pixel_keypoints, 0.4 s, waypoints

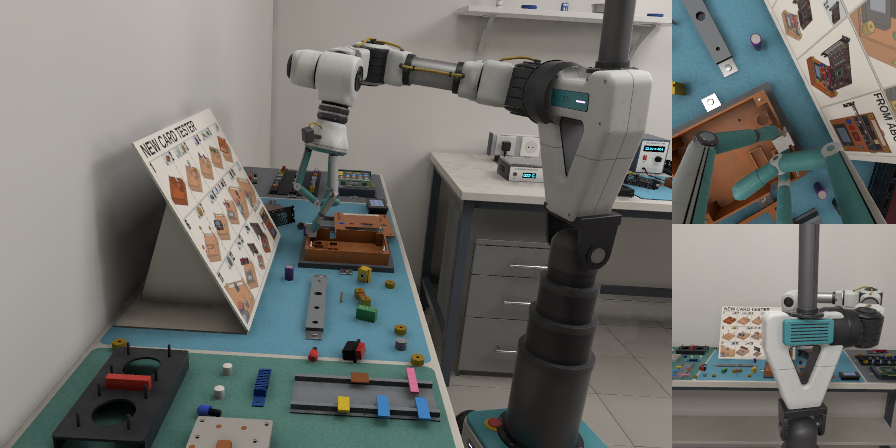R -51 1 1085, -21 97 16, -54 -25 80, 36, tips 0 -14 200, -36 -20 140, -15 9 201. Base. Camera 398, 6 -95 -31

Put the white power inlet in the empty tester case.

R485415502478507507467500496t500503499i500500500m504496498 B500500500
